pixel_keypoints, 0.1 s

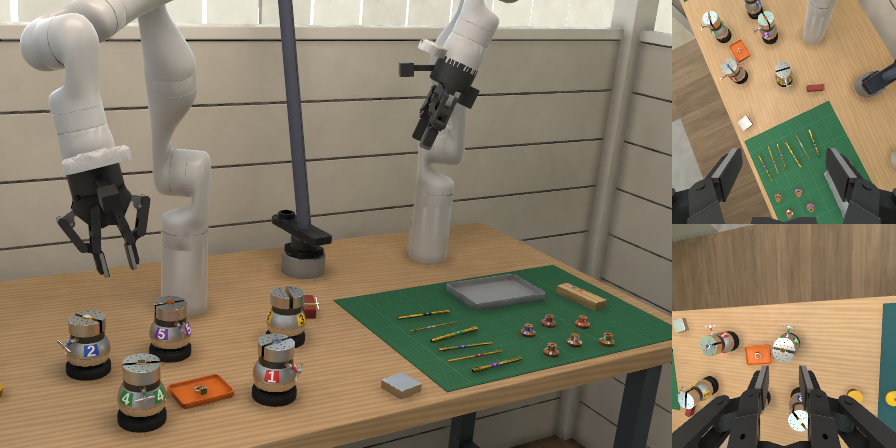R -318 47 1256, 19 95 24, -89 27 -37, 33. L 158 -156 1572, -41 88 22, -5 -27 96, 85. Camera 747, 6 -95 -32

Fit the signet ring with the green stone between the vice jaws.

R284458514315566521283580521 L623261503
